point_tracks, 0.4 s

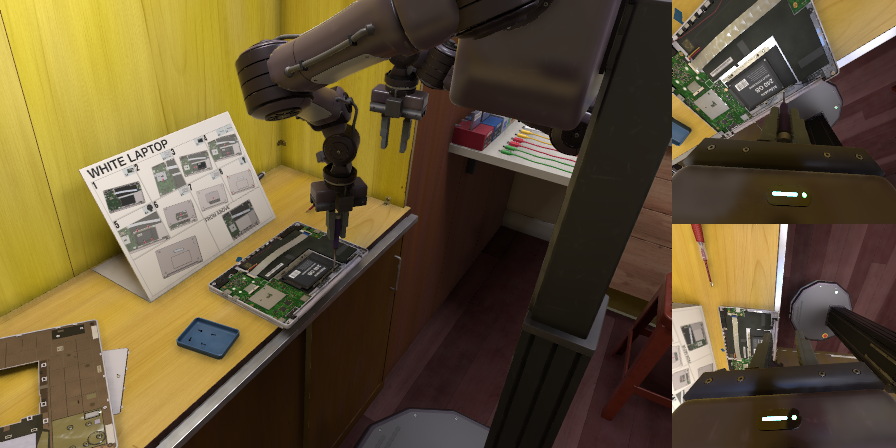R 126 -174 1133, -5 84 54, 92 25 -29, 32. L 1 18 1131, -5 84 53, 94 -14 31, 15. Base. Camera 1501, 5 -84 -54
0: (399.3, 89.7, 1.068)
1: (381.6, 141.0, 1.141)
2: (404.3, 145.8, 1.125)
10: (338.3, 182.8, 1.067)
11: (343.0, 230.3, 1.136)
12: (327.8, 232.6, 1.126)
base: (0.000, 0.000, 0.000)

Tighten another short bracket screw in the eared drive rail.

0: (399.2, 89.8, 1.067)
1: (381.5, 141.1, 1.140)
2: (404.3, 145.8, 1.125)
10: (338.5, 183.2, 1.068)
11: (337.6, 229.6, 1.140)
12: (334.0, 234.1, 1.124)
